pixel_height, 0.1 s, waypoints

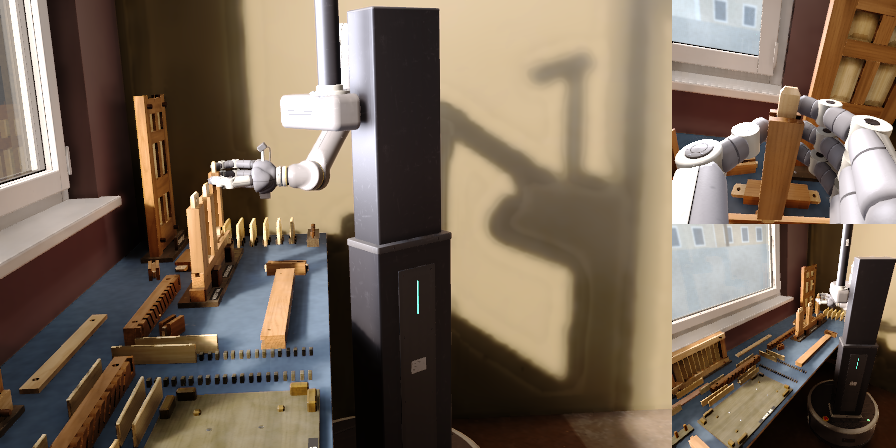R -357 264 1944, -100 -1 2, 2 -10 99, 27, tips 0 -26 176, 30 21 178, 0 24 179, -30 21 178. Base. Camera 529, -1 21 98, 100 4 0

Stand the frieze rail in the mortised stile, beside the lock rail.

R218182250500500500486t500525490i500487496m500484494r500486495 B500500500
